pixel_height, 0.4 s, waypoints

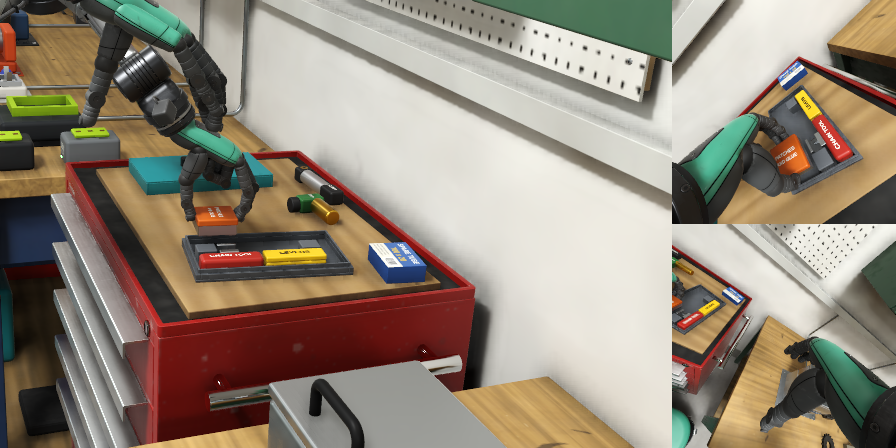R -163 253 939, 0 100 0, 96 0 28, 96, tips 15 -12 123, 21 106 124, 4 106 125, -13 107 122, -28 104 102. L -136 490 1319, 0 100 1, -96 0 -28, 53, tips 15 -12 124, 24 -80 125, 6 -81 125, -11 -42 56, -22 -41 51. Base. Camera 570, 3 35 94, 100 -8 0

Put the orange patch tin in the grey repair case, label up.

R150114317t500500500 L213224059501500501485t501485498i500507499m500508498r500500500l501501501 B500500500
